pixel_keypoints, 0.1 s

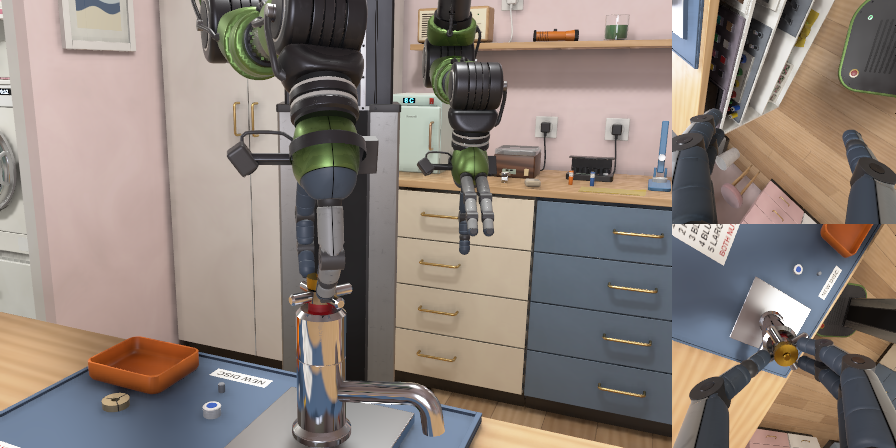R -13 46 626, -3 91 41, -16 -41 90, 29, tips 0 -24 145, 12 22 147, -12 22 147. L 214 20 1038, -2 97 -23, 3 23 97, 126, tips 0 75 145, 12 -74 147, -12 -74 147. Base. Camera 375, 0 -97 -22

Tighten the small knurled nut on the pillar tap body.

R489393501488589504482556497t500501500i500500500m500499500 L632409500627531500642502500
